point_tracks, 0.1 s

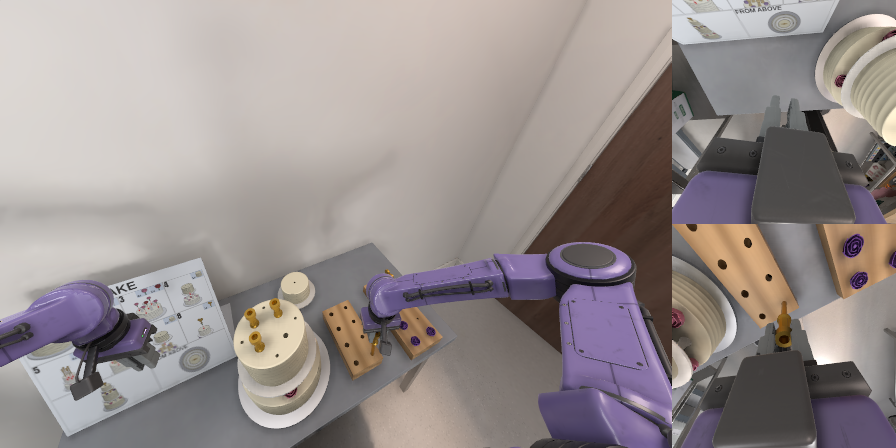R 115 322 647, 0 77 63, 99 -8 9, 22. L -406 293 480, 0 77 64, 98 -14 16, 14. Base. Camera 829, 0 -77 -63
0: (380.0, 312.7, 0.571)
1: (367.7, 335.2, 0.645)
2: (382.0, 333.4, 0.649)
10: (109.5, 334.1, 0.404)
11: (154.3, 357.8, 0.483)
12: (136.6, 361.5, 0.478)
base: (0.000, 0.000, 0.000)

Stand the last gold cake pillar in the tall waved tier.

0: (380.6, 310.6, 0.565)
1: (371.9, 333.1, 0.640)
2: (378.7, 332.2, 0.642)
10: (109.4, 334.2, 0.404)
11: (154.2, 357.9, 0.483)
12: (136.5, 361.7, 0.478)
